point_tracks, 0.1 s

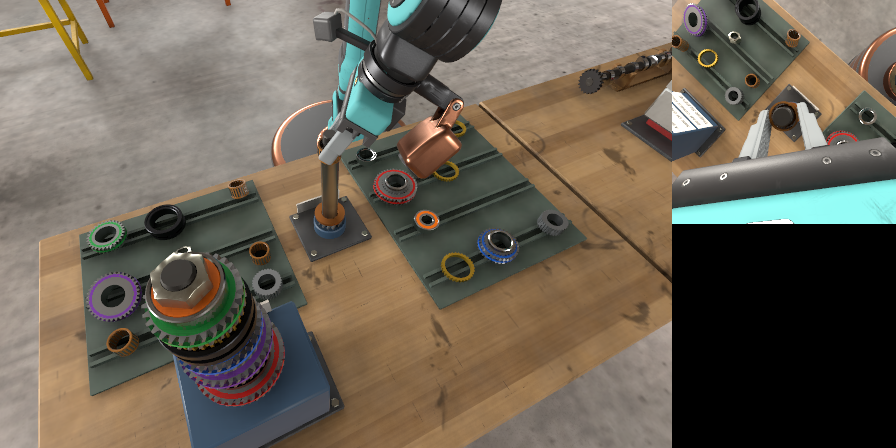R -6 -113 511, -48 43 76, 17 -81 57, 33. Camera 559, 1 -58 -82
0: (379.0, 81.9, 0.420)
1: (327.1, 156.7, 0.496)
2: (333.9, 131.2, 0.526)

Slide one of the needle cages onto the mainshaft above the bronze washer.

0: (378.7, 109.8, 0.453)
1: (328.0, 173.2, 0.529)
2: (333.2, 151.7, 0.555)
